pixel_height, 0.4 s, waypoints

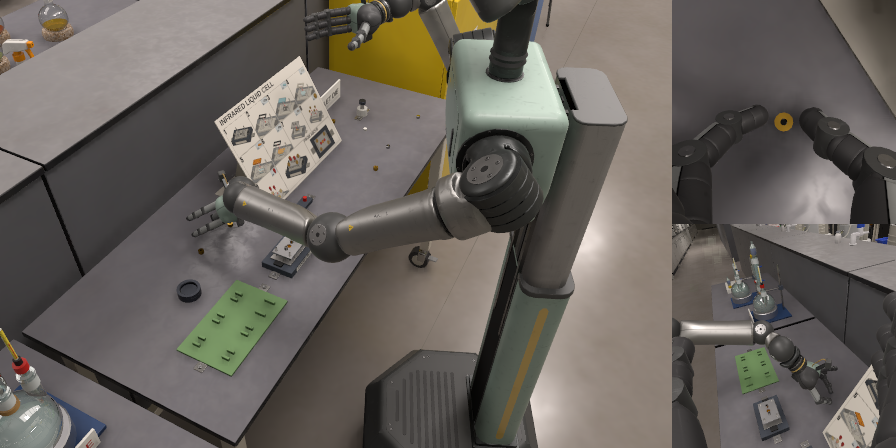R -9 651 1376, -72 7 -69, -69 5 72, 126, tips 0 -75 145, 23 74 147, 0 74 147, -23 74 147. L -287 1108 1242, -28 80 53, 90 2 44, 22, tips 0 20 145, 23 -102 129, 0 -19 147, -23 -102 129. Base. Camera 1146, 0 67 74, 100 0 0

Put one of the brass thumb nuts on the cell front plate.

R330035495500500500500 L229221017500500500500t500500500i500500500m500500500r500500500 B500500500
